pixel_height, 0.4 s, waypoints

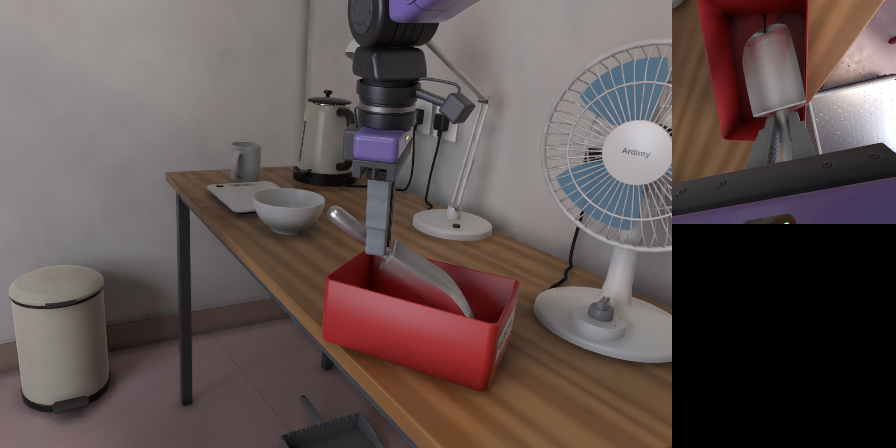R 67 226 633, 4 99 11, -27 11 -96, 16. Camera 370, 2 31 95, 100 -7 0

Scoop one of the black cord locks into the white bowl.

R372239144493489502484
